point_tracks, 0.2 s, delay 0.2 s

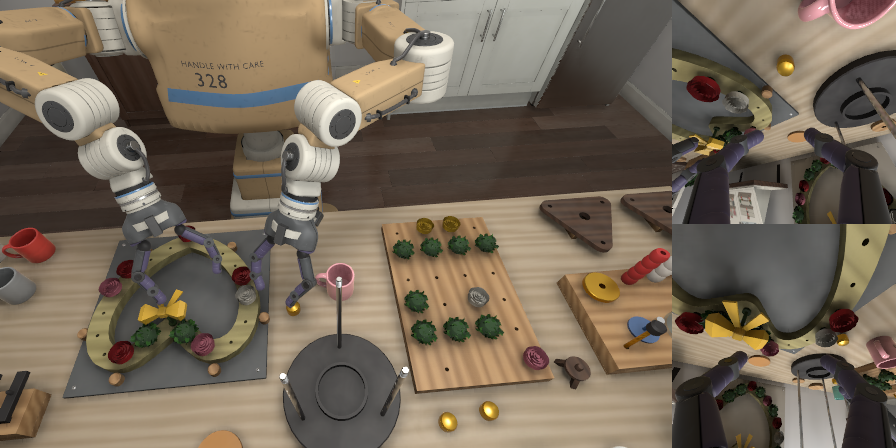R -259 100 603, 33 88 36, 82 -45 35, 85, tips 0 -51 146, 0 50 146. L -103 115 591, -28 90 35, 87 39 -31, 47, tips 0 32 146, 0 -32 147. Base. Camera 655, -1 -62 -79
0: (151.8, 219.9, 0.561)
1: (157.2, 295.7, 0.585)
2: (215.4, 265.5, 0.621)
3: (0.000, -0.051, 0.146)
4: (0.000, 0.050, 0.146)
10: (291.1, 227.5, 0.549)
11: (290.9, 298.6, 0.581)
12: (259.4, 281.2, 0.601)
13: (0.000, 0.032, 0.146)
14: (0.000, -0.032, 0.147)
base: (0.000, 0.000, 0.000)

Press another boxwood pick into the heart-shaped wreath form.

0: (150.2, 220.5, 0.561)
1: (155.6, 296.2, 0.586)
2: (214.2, 265.8, 0.622)
3: (0.000, -0.051, 0.147)
10: (289.3, 227.5, 0.549)
11: (289.4, 298.7, 0.581)
12: (257.9, 281.3, 0.602)
13: (0.000, 0.031, 0.145)
14: (0.000, -0.031, 0.147)
base: (0.002, 0.016, 0.000)
